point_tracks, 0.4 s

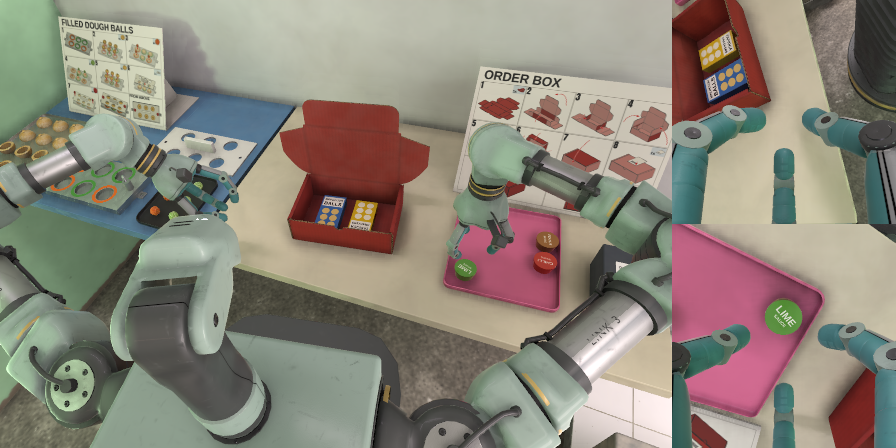R 269 37 839, 8 65 76, -91 -26 32, 60, tips 0 -38 147, 33 19 147, -33 19 147. L -230 -36 875, 72 50 48, -16 79 -59, 34, tips 0 25 147, 22 -12 146, -22 -12 146. Base. Camera 1593, -8 -65 -76
0: (481.4, 200.0, 0.749)
1: (491.4, 247.3, 0.826)
2: (450.4, 236.2, 0.852)
3: (0.000, -0.038, 0.147)
4: (0.033, 0.019, 0.147)
5: (-0.033, 0.019, 0.147)
10: (171.4, 173.1, 0.817)
11: (219.7, 215.7, 0.859)
12: (227.8, 195.7, 0.891)
13: (0.000, 0.025, 0.147)
14: (0.022, -0.012, 0.146)
15: (-0.022, -0.012, 0.146)
base: (0.000, 0.000, 0.000)

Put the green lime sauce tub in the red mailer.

0: (474.9, 223.5, 0.799)
1: (484.2, 265.8, 0.877)
2: (446.9, 255.1, 0.902)
3: (0.000, -0.037, 0.147)
4: (0.032, 0.018, 0.146)
5: (-0.032, 0.018, 0.146)
10: (171.7, 173.0, 0.817)
11: (219.8, 215.7, 0.859)
12: (228.0, 195.5, 0.891)
14: (0.022, -0.012, 0.147)
15: (-0.022, -0.012, 0.147)
